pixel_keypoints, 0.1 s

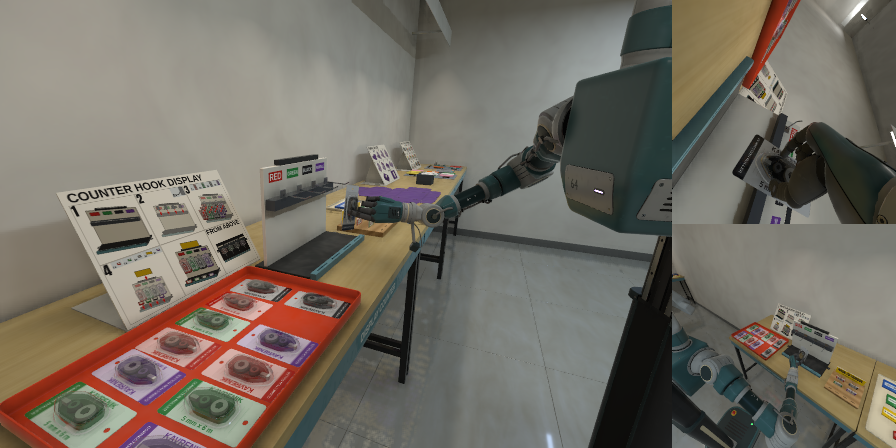R 61 -37 1018, -83 -15 54, -55 4 -83, 22, tips 15 22 124, 15 72 125, 6 45 62, -10 43 56, -22 42 51. Base. Camera 400, 2 -96 -28

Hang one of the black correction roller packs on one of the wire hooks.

R550485541516472517512474529t501520495i502480495m500499501r500500500l500500500 B500500500
